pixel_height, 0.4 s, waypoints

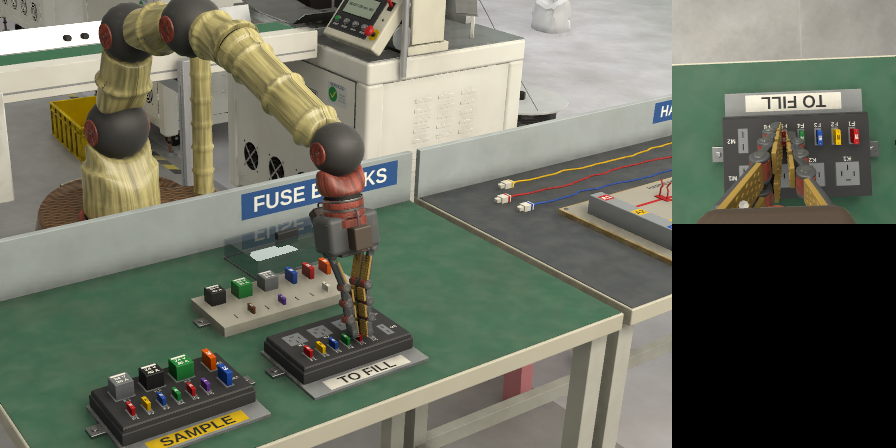R 49 788 1423, 13 97 -19, -83 0 -56, 4. Base. Camera 848, 1 40 92, 100 -2 0

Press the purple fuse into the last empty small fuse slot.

R355322062500500500514 B500500500
